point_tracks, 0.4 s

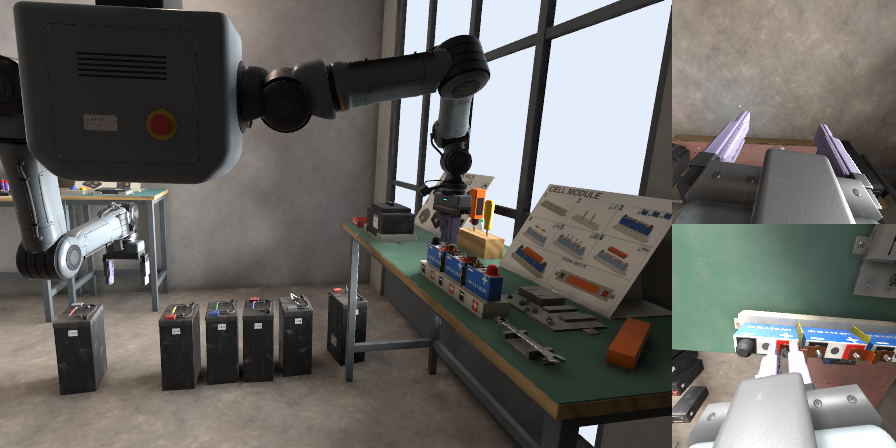R 309 39 1102, -4 98 18, 46 18 -87, 16. L -643 173 1242, -3 98 19, 100 2 7, 94. Base. Camera 1175, 3 -98 -19
0: (451.7, 193.7, 1.080)
1: (443.2, 236.0, 1.118)
2: (452.4, 238.8, 1.086)
10: (124.2, 241.3, 1.219)
11: (145.7, 279.4, 1.246)
12: (107.5, 279.0, 1.238)
base: (0.000, 0.000, 0.000)

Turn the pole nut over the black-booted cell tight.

0: (449.0, 193.6, 1.084)
1: (438.6, 236.7, 1.108)
2: (452.1, 237.5, 1.103)
10: (124.2, 241.4, 1.219)
11: (145.6, 279.5, 1.245)
12: (107.5, 279.0, 1.238)
